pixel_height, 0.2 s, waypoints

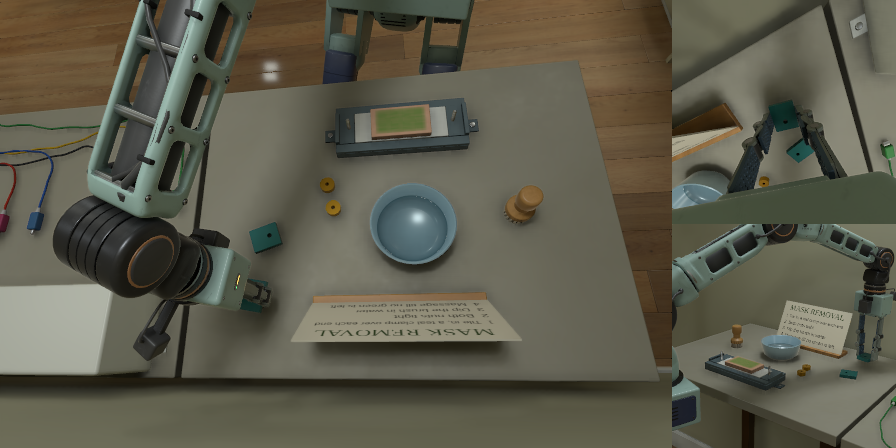R -210 544 82, 0 100 0, -98 0 18, 39. Base. Camera 594, -13 94 32, 99 14 0

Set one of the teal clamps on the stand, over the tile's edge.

R262263061500470500493 B500500500
